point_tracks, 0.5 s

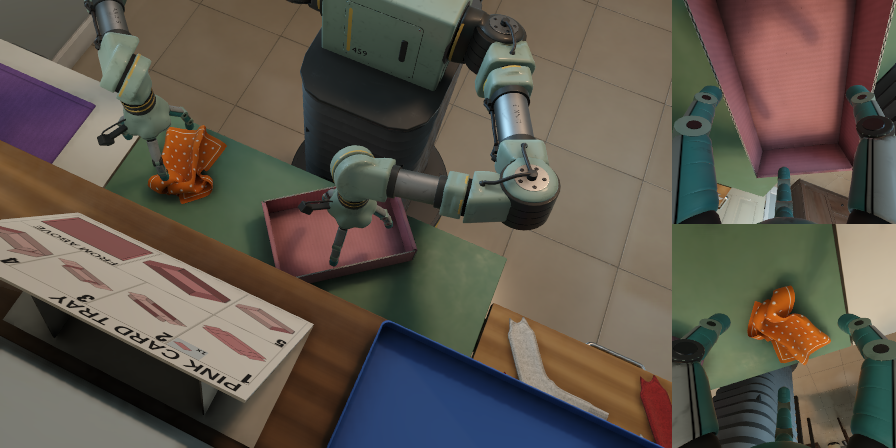R -367 -166 1189, -3 39 92, -22 -90 37, 130, tips 0 -73 147, 63 37 147, -63 36 146. L 28 6 1186, -2 39 92, -59 -75 30, 142, tips 0 82 147, 71 -41 147, -71 -41 147. Base. Camera 1191, 3 -39 -92
0: (143.6, 110.9, 1.078)
1: (163.3, 174.8, 1.161)
2: (156.0, 113.7, 1.217)
3: (0.000, -0.073, 0.147)
4: (0.063, 0.037, 0.147)
5: (-0.063, 0.036, 0.146)
10: (351.6, 201.5, 1.076)
11: (325.9, 197.4, 1.211)
12: (372.3, 255.7, 1.162)
13: (0.000, 0.082, 0.147)
14: (0.071, -0.041, 0.147)
15: (-0.071, -0.041, 0.147)
base: (0.000, 0.000, 0.000)

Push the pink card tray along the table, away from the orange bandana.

0: (143.6, 111.0, 1.078)
1: (163.3, 174.9, 1.161)
2: (156.0, 113.8, 1.217)
3: (0.000, -0.074, 0.146)
10: (340.6, 206.4, 1.076)
11: (328.8, 196.5, 1.217)
12: (348.9, 266.1, 1.157)
15: (-0.071, -0.041, 0.146)
